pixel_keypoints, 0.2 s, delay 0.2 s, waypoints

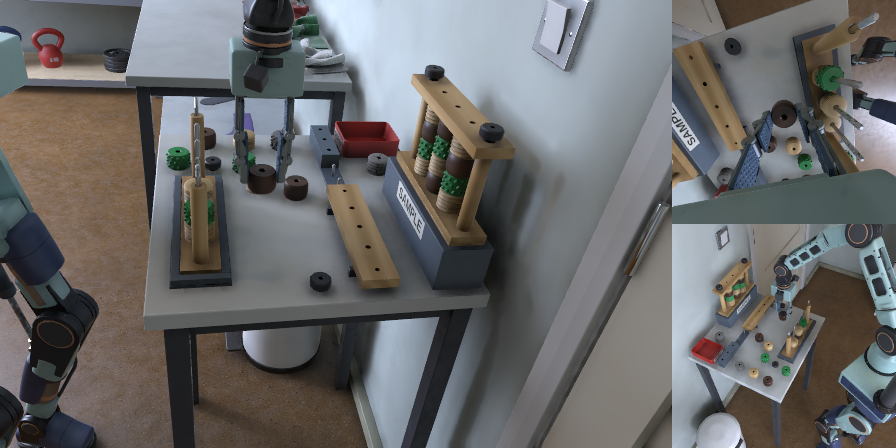R -109 -85 838, -11 82 56, -97 3 -23, 41. Camera 541, 11 -82 -57

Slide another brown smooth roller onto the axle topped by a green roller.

R398224420414354426379354428
